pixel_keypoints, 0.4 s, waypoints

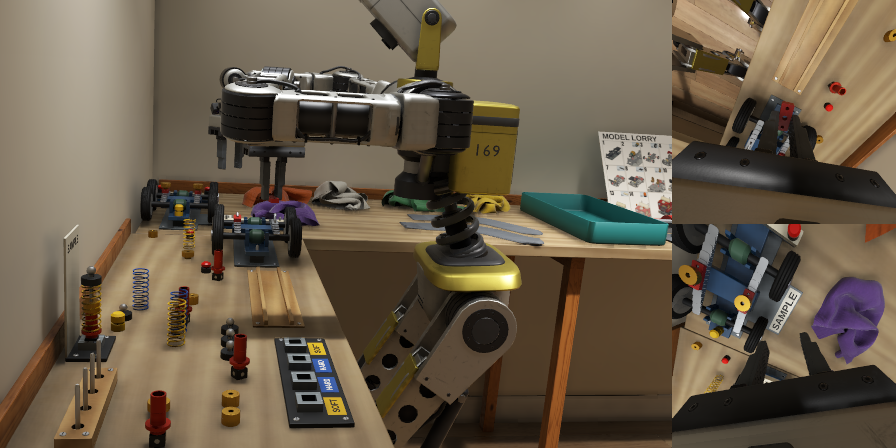R -267 -152 1765, -7 98 20, 63 -12 77, 44. L -124 -59 1349, -7 98 20, -91 2 -41, 15. Base. Camera 384, 7 -98 -21

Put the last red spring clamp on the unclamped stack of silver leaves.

R396338500384410500403408500 L441352594434437597444438588 B500500500
